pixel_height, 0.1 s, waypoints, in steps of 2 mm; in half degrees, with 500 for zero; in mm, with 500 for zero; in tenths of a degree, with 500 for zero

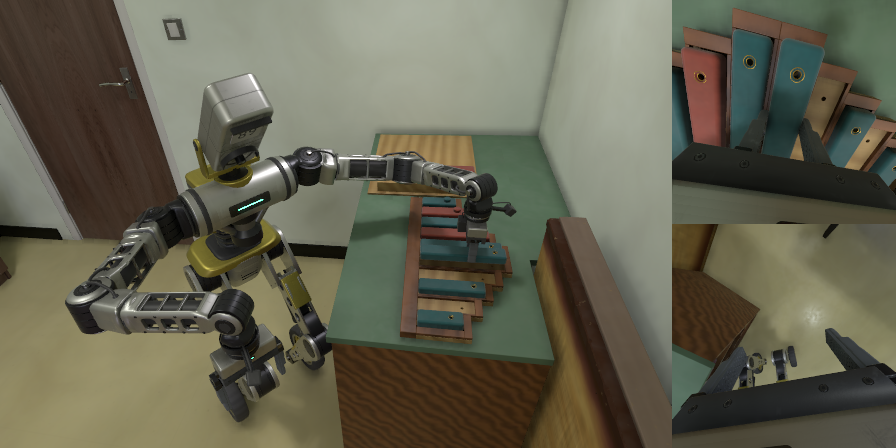R -212 753 502, 0 100 0, -79 0 -61, 110. L 318 811 927, 0 100 0, -18 0 -98, 43. Base. Camera 1652, -4 60 80, 100 7 0

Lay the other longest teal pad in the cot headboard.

R253384450 L470252418499499500490 B501500500
